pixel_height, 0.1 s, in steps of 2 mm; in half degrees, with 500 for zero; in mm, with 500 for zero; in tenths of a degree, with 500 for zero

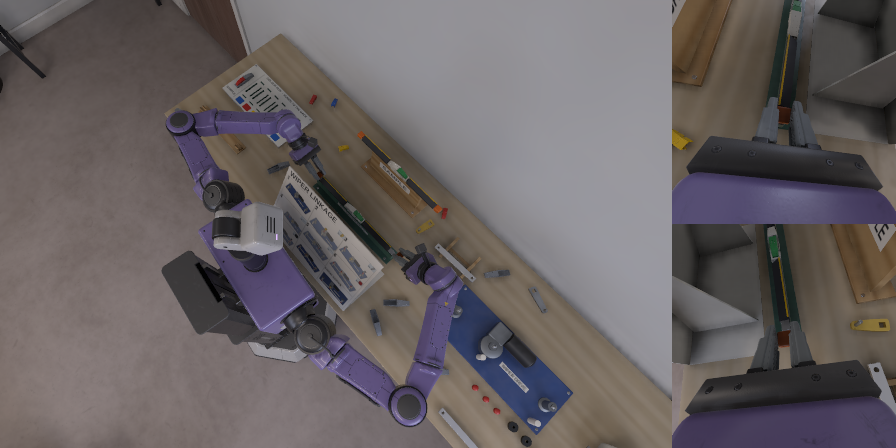R 192 1211 284, -48 69 54, 75 1 66, 19. L -76 1234 587, 48 68 -55, -75 0 -66, 19. Base. Camera 2102, -1 95 31, 100 1 0

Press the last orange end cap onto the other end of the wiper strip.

R399254445500500500481 L318173432499500500481 B500500500
